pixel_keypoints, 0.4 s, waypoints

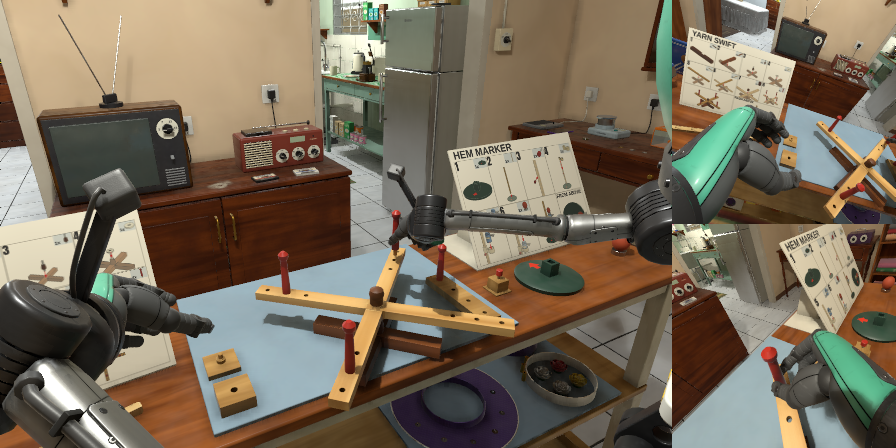R 130 30 947, -47 43 77, 73 -30 61, 3, tips 15 33 124, 16 58 126, 7 45 63, -10 43 56, -22 42 51. L -159 93 464, 48 30 82, 80 22 -55, 48, tips 15 -15 124, 21 -78 125, 4 -78 125, -12 -79 122, -27 -81 109. Base. Camera 552, -2 -92 -40

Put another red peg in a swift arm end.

R596492506557530507562526503t501511496i502489496r500500500l500500500 L232602500365649503326618497t500500500i500500500m500500500r500500500 B500500500
